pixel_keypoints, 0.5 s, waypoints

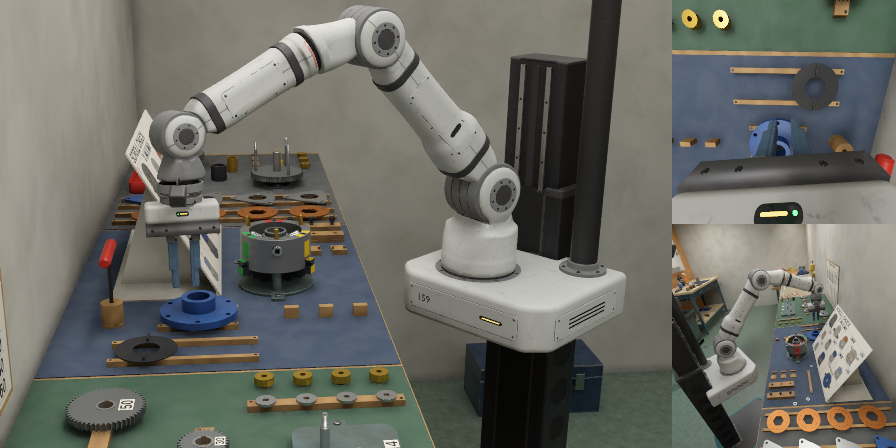R -233 85 1444, 2 98 19, -98 6 -20, 18. Base. Camera 611, 1 -96 -29

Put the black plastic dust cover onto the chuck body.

R306527455320646452297647455 B500500500
